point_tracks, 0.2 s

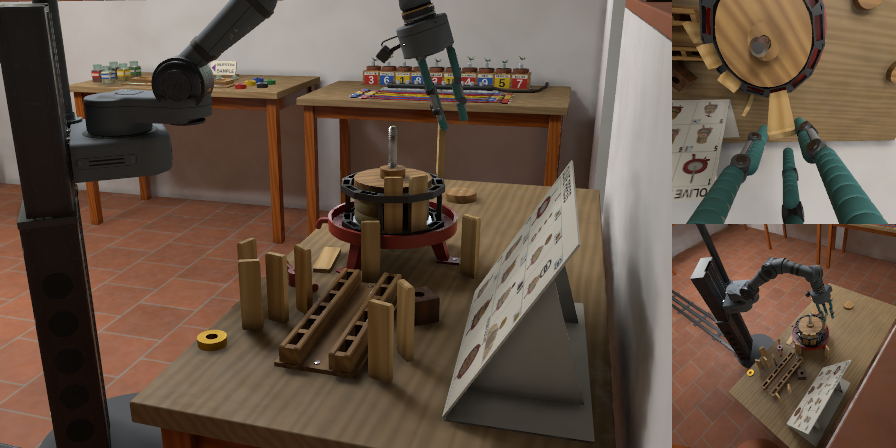R 226 -211 1417, 32 90 29, -42 -14 90, 42. Base. Camera 556, -2 -95 -32
0: (431.0, 59.3, 1.382)
1: (456.6, 117.5, 1.389)
2: (439.3, 117.4, 1.444)
base: (0.000, 0.000, 0.000)

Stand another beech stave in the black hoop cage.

0: (430.0, 64.3, 1.383)
1: (454.7, 122.1, 1.395)
2: (440.4, 121.9, 1.441)
